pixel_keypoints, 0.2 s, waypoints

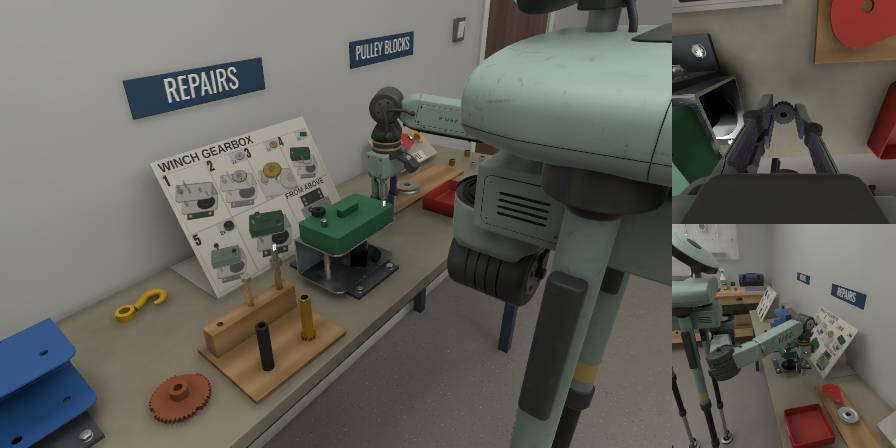R 121 -37 1034, 5 88 47, 71 -36 60, 27. Base. Camera 536, -5 -88 -47

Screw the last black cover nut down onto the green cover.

R549371473544449476554442472
